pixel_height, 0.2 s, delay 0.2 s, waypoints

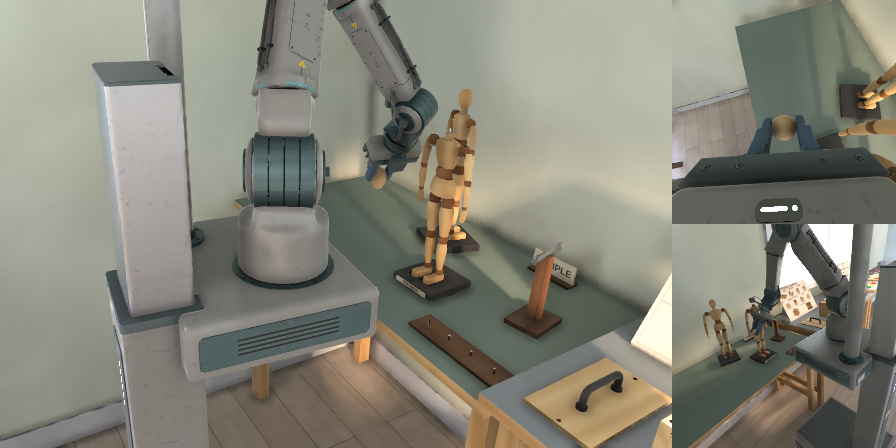R 114 449 1265, -21 79 58, 94 0 35, 33. Base. Camera 703, 2 41 91, 100 -4 0

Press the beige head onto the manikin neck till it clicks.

R392132354500489500492
